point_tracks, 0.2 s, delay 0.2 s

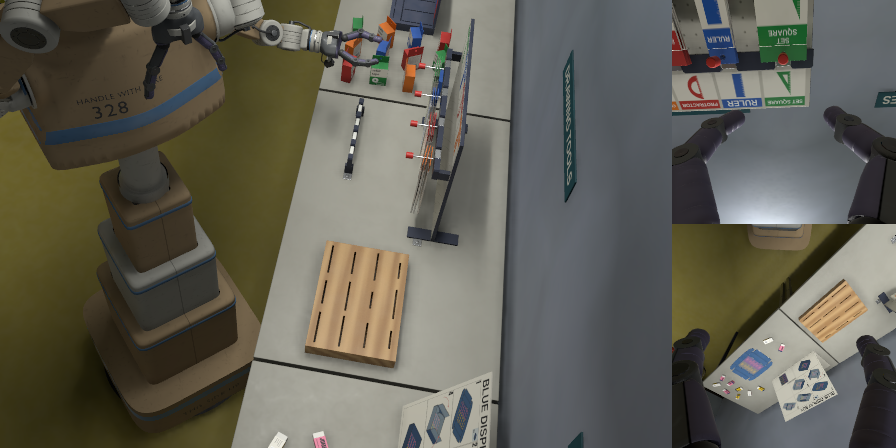R -275 -269 1421, -2 64 77, 84 -41 36, 126, tips 0 -74 146, 0 74 147. L 106 -471 2095, 99 16 -5, 16 -80 57, 70, tips 0 43 146, 0 -43 147. Base. Camera 1729, 7 -57 -82
0: (176.1, 22.1, 1.328)
1: (148.5, 90.7, 1.395)
2: (220.6, 63.3, 1.447)
3: (0.000, -0.074, 0.146)
4: (0.000, 0.074, 0.147)
10: (330.4, 42.7, 2.101)
11: (376.2, 38.1, 2.121)
12: (372.0, 60.5, 2.070)
13: (0.000, 0.043, 0.146)
14: (0.000, -0.043, 0.147)
base: (0.000, 0.000, 0.000)

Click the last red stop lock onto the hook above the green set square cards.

done
